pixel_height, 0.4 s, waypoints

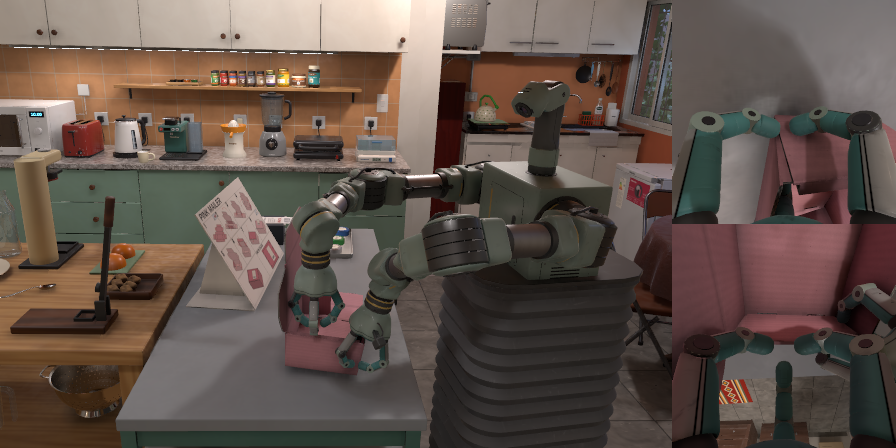R -33 587 1071, 0 100 0, 85 0 -53, 24, tips 0 -20 133, 17 10 133, -18 10 132. L 54 673 1057, -29 96 -3, -77 -25 -59, 12, tips 0 15 129, 11 -7 127, -11 -8 127. Base. Camera 693, 1 31 95, 100 -2 0

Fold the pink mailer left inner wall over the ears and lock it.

R314333106500490501501t500499500i500500501m499501501 L354367019500500500488t500500499i494495499m513508487 B500500500
